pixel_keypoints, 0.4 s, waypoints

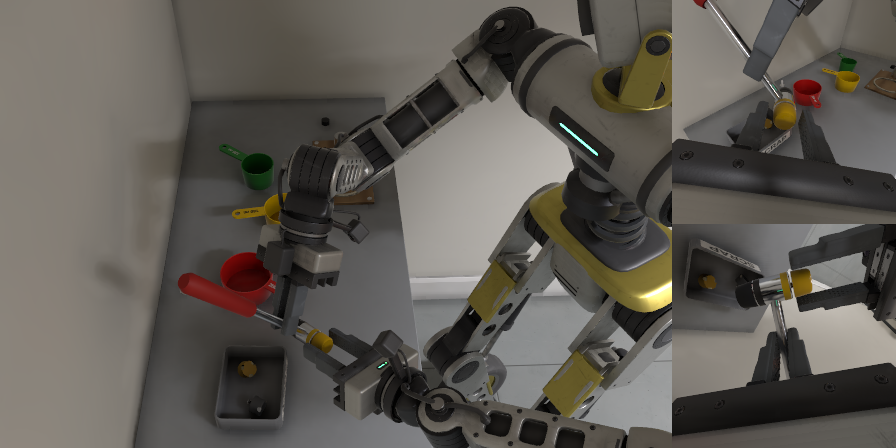R -69 131 932, -21 95 25, 69 32 -64, 11. L -16 165 953, -70 -31 64, 71 -34 61, 37. Base. Camera 991, 0 -68 -73

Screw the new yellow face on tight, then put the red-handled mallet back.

R466518500444640496453649503 L553739501497651484478707518 B500500500
